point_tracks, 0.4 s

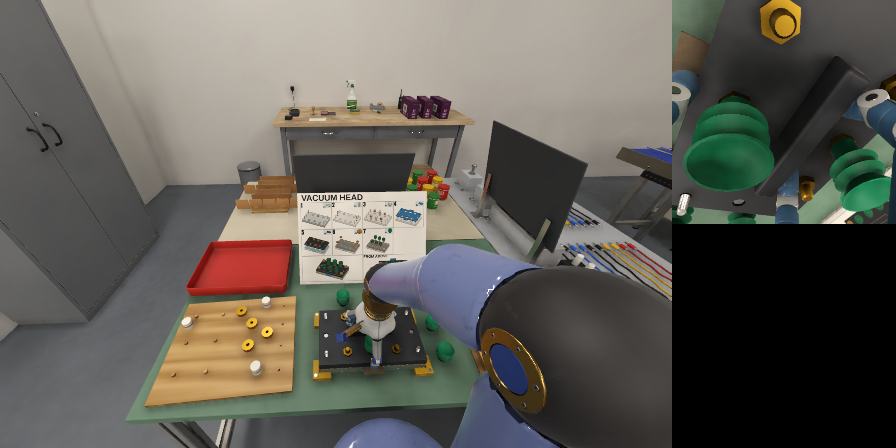R 87 281 648, -1 69 73, -4 -73 69, 91, tips 0 -69 145, 38 26 147, -38 26 147. Base. Head -3 36. Camera 664, 0 -81 -58
0: (374.9, 313.3, 0.561)
1: (372.5, 357.5, 0.610)
2: (366.4, 312.5, 0.686)
3: (0.000, -0.069, 0.145)
4: (0.038, 0.026, 0.147)
5: (-0.038, 0.026, 0.147)
base: (0.000, 0.000, 0.000)
head: (-0.050, 0.624)

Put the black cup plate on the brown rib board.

0: (375.6, 307.6, 0.548)
1: (372.5, 349.6, 0.603)
2: (367.2, 310.4, 0.668)
3: (0.000, -0.039, 0.144)
4: (0.032, 0.010, 0.144)
5: (-0.031, 0.010, 0.143)
